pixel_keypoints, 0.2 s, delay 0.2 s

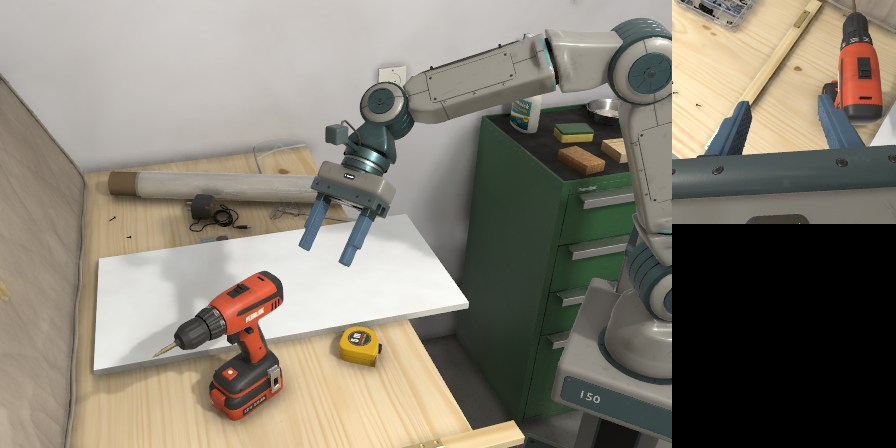R -13 36 967, -40 91 -12, -80 -29 52, 62. Camera 830, 0 -85 -52

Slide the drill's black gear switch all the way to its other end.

R450430479442558514411534509
